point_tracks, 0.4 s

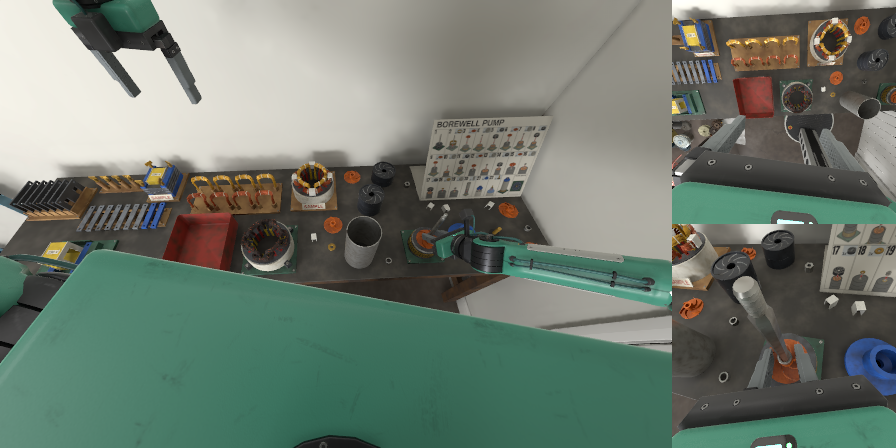R 312 35 736, -26 -19 95, 92 -33 19, 31. L -307 -234 395, 0 50 86, 98 15 -9, 110. Base. Camera 749, 0 -50 -86
0: (458.4, 243.8, 0.623)
1: (423.2, 236.4, 0.731)
2: (436.3, 231.1, 0.741)
10: (98.6, -3.6, 0.291)
11: (195.1, 93.9, 0.389)
12: (127.6, 86.8, 0.400)
base: (0.000, 0.000, 0.000)

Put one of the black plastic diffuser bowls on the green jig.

0: (461.8, 240.8, 0.606)
1: (420.0, 235.8, 0.711)
2: (443.8, 226.3, 0.728)
10: (98.7, -3.6, 0.291)
11: (195.2, 93.9, 0.389)
12: (127.7, 86.7, 0.400)
